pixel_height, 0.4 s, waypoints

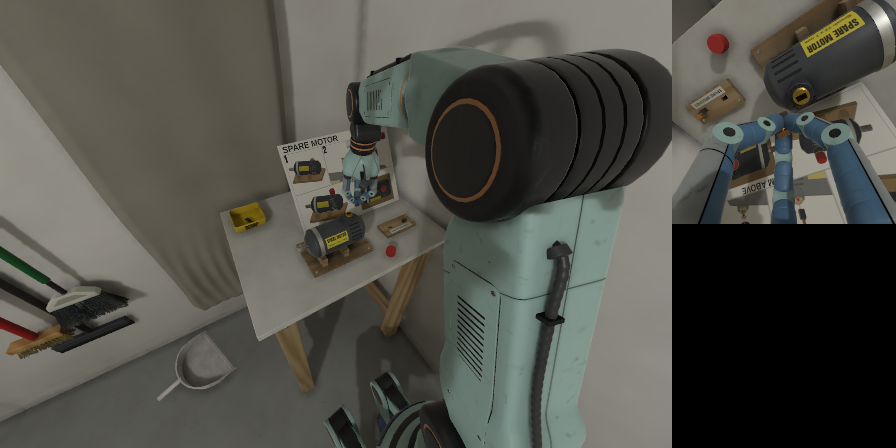R 60 378 513, -1 100 8, -86 -5 50, 2, tips 0 -9 146, 7 4 147, -9 5 147. Base. Head -32 43. Camera 558, 0 68 73, 100 0 0

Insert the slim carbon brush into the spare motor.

R349200176489500498498t500503499i496498498m504498498 B500500500
